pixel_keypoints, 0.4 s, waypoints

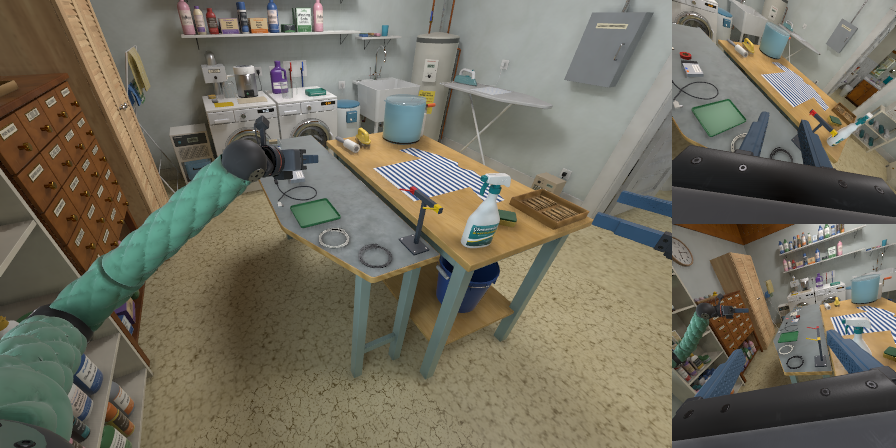R 456 -24 468, -59 -41 69, 81 -33 49, 110. L -78 -171 761, 52 -21 83, 85 9 -51, 40. Camera 1508, 0 -81 -59

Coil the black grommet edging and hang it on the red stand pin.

R876527501764496500790459500 L474449647507455632491449628
